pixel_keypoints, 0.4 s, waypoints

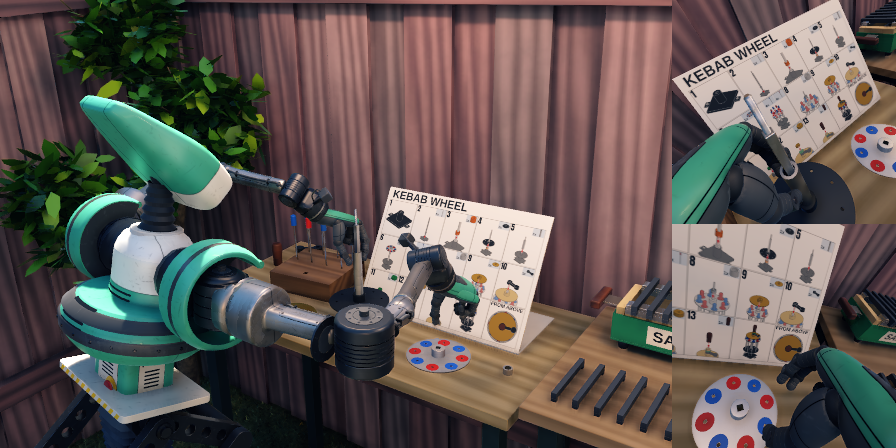R 245 199 1579, -9 81 57, 89 -20 42, 49, tips 15 15 124, 23 78 126, 6 79 125, -10 40 66, -22 40 59. L 47 80 1744, 26 96 10, -82 27 -51, 22, tips 16 -26 125, 24 -64 125, 6 -63 125, -11 -43 56, -22 -42 51. Base. Camera 888, -5 -93 -36

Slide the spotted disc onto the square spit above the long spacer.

R613610537588673539616659540t500500500i500500500m500500500r500500499l501499500 L485461525489536525506526528t499504500i500493500m500492500r500502509l501502507 B500500500
